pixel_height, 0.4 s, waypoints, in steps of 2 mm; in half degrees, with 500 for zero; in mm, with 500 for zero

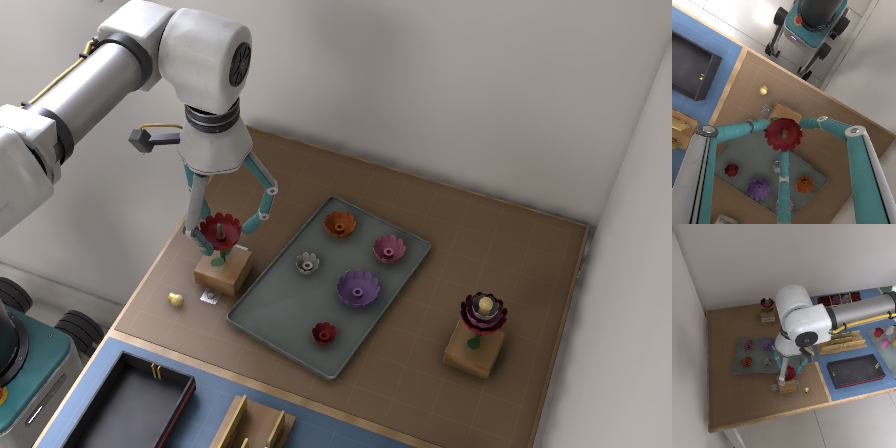R -124 889 737, -3 100 3, 37 -1 93, 53, tips 0 -33 199, 29 16 200, -28 17 200. Camera 1787, 2 76 64, 100 -3 0

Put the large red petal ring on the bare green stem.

R219228449500500500507t500497500i504502500m496502500
